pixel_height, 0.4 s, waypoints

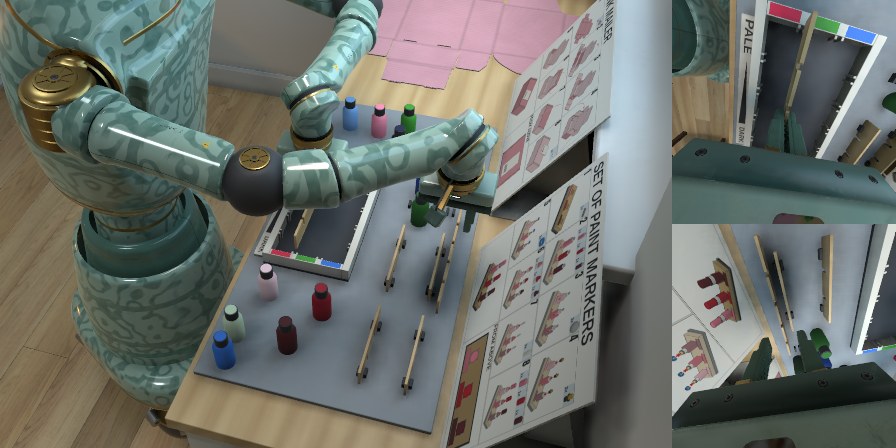R 181 870 808, 5 98 20, -96 -1 29, 36. L -46 911 909, 0 100 -1, 96 0 -28, 3. Base. Camera 983, -1 74 68, 100 1 0

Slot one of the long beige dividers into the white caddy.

R452222109500500500500 L314195070500500500497 B500500500
